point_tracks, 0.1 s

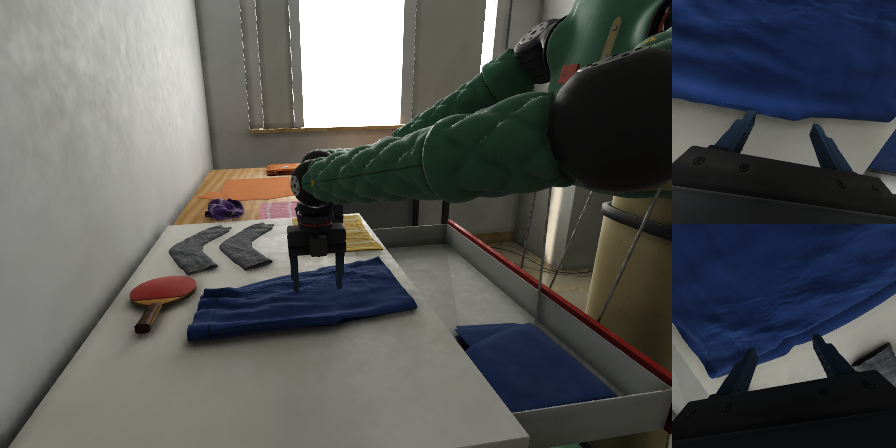R -40 63 1035, 0 95 31, -99 5 -15, 76. L -37 121 820, 1 95 31, 99 -6 14, 76. Base. Camera 1285, -2 -95 -32
0: (318.7, 202.3, 0.998)
1: (338.0, 246.4, 1.042)
2: (300.7, 248.8, 1.028)
10: (314.9, 226.5, 0.782)
11: (340.1, 280.5, 0.827)
12: (293.0, 284.5, 0.813)
base: (0.000, 0.000, 0.000)

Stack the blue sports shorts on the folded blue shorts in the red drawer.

0: (311.3, 208.0, 0.978)
1: (331.9, 252.5, 1.023)
2: (293.8, 255.4, 1.009)
10: (316.9, 233.3, 0.793)
11: (341.6, 286.3, 0.838)
12: (295.1, 290.2, 0.824)
